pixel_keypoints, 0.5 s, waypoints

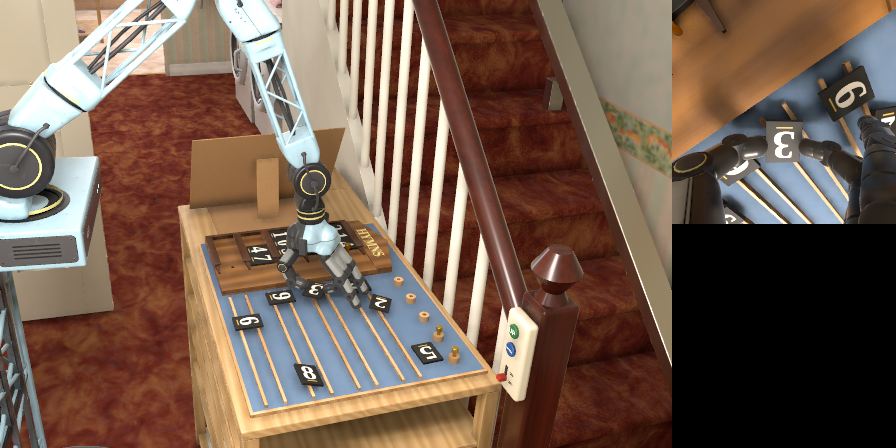R -45 147 1675, 4 90 44, 95 10 -31, 36, tips 0 -32 158, 30 103 173, 0 28 160, -30 103 173. Camera 936, 3 -89 -46

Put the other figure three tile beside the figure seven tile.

R456502501453574496469565516t500504498i500499500m500493497r500500500
